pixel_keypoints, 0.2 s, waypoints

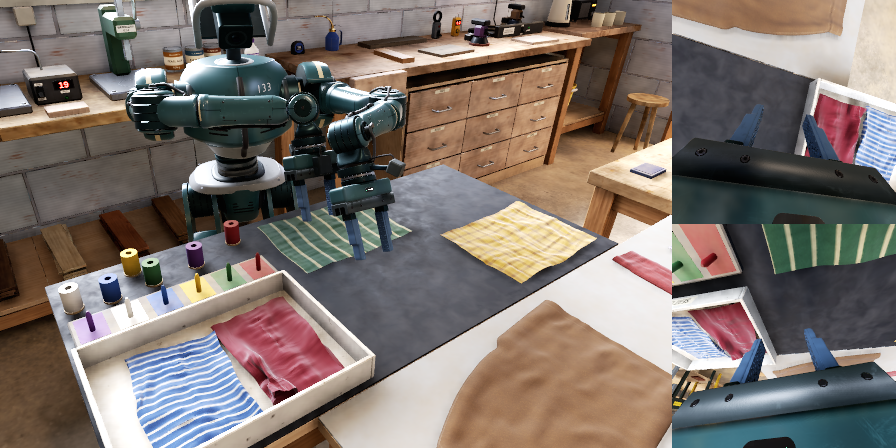R -33 -24 1017, 15 98 15, 78 -21 59, 56. L 68 45 900, 21 98 5, -79 20 -58, 56. Base. Camera 651, 2 -87 -50

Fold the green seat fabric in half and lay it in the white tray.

R474394500 L522439500 B484527502
